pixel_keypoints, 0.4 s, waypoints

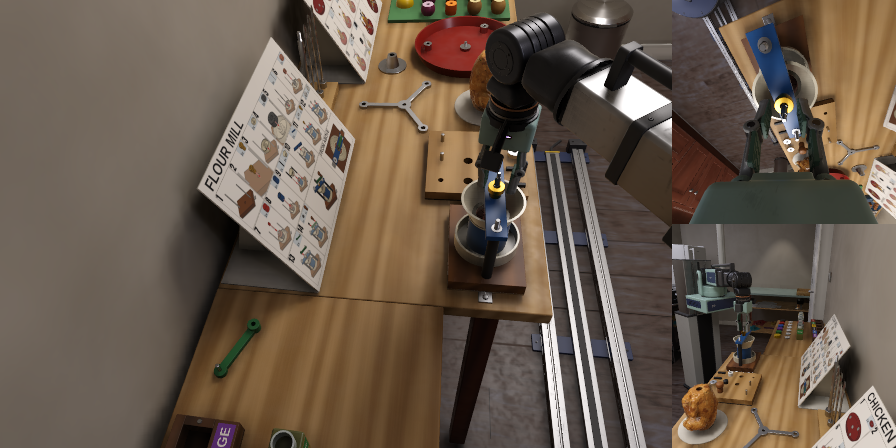R 256 -70 794, 10 64 76, -91 -26 34, 33. Camera 779, -11 -64 -76

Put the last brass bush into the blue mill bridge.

R672340497671434502649426493
